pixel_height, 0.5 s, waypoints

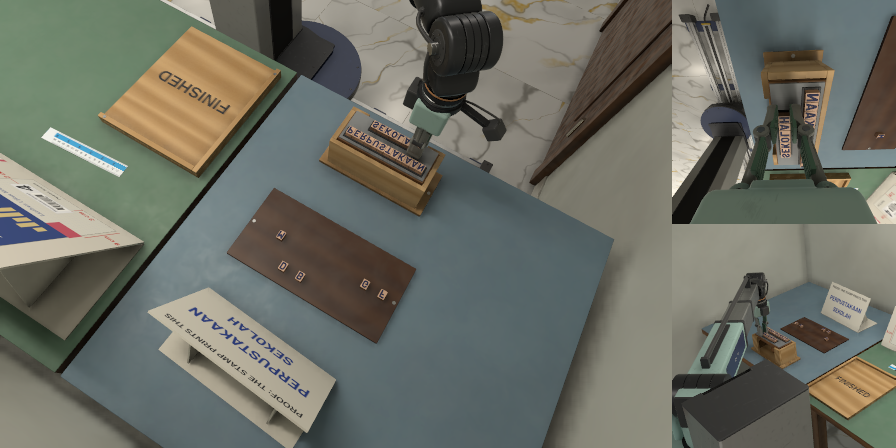R 188 636 410, 0 100 0, -50 0 -87, 15. Camera 743, 7 92 37, 100 -7 0

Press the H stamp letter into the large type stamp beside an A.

R418143107500501500515
